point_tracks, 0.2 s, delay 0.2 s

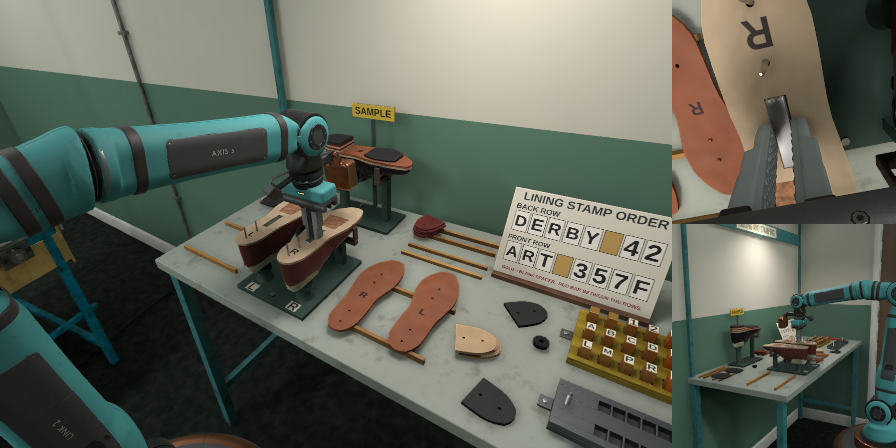R -48 17 853, 8 85 53, -81 -26 54, 12. Camera 611, -7 -85 -52
0: (306.8, 181.5, 0.790)
1: (319.1, 232.5, 0.844)
2: (307.7, 228.6, 0.862)

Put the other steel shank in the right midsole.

0: (306.7, 181.0, 0.790)
1: (321.7, 232.9, 0.841)
2: (305.1, 227.3, 0.866)
